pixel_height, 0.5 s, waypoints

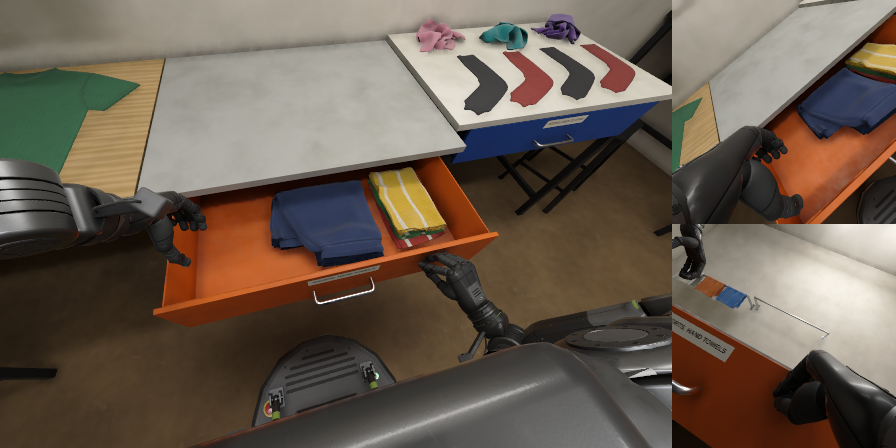R 233 552 227, -50 53 68, -22 -84 49, 0, tips 14 39 124, 22 48 125, 4 50 125, -12 49 121, -27 53 110. L -243 389 201, 13 98 -14, 5 -14 -99, 61, tips 15 -9 124, 21 -85 125, 4 -85 125, -12 -85 121, -28 -87 109. Base. Head -14 52. Camera 653, 2 85 53, 100 -3 0

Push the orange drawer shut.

R415246102500505500500t500504499i500501500m500501501r500503501 L191240264500500500499t500500500m500500500l500500500 B500500500
